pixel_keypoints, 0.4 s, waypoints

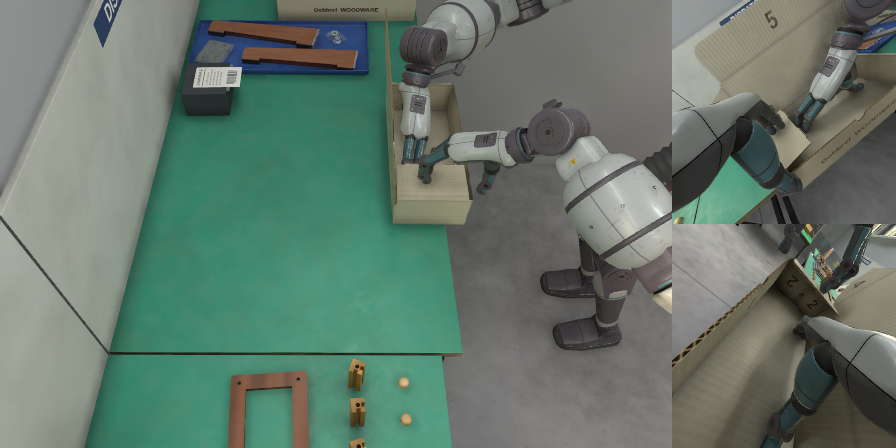R 163 -168 1359, -20 58 79, -5 80 -60, 119, tips 21 -45 130, 30 160 130, 6 160 131. L 248 -93 1169, -12 52 84, 96 28 -3, 95, tips 21 -1 153, 29 -117 155, 6 -116 154. Base. Camera 1790, 0 -59 -80

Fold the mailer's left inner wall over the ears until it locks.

R581351514565373512566435513t503512508i506489506m500500501 L614387542639456517588442543t500500500i501502500m500500500 B500500500
